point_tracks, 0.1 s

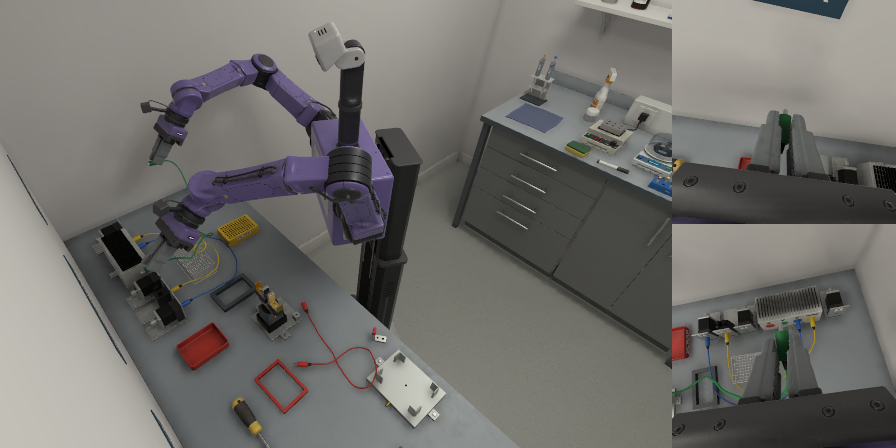R -538 -196 1227, -51 83 22, -66 -54 53, 14. L -419 89 930, -62 78 2, -66 -54 53, 13. Base. Camera 1933, 3 -72 -69
0: (172.7, 122.3, 1.201)
1: (158.3, 160.2, 1.218)
2: (153.5, 155.2, 1.236)
10: (183.4, 220.8, 0.927)
11: (148.1, 257.8, 0.939)
12: (154.2, 266.4, 0.921)
base: (0.000, 0.000, 0.000)

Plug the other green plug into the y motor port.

0: (172.3, 122.4, 1.201)
1: (157.4, 159.9, 1.220)
2: (153.6, 155.8, 1.234)
10: (182.8, 221.0, 0.928)
11: (148.8, 259.6, 0.936)
12: (152.5, 264.9, 0.925)
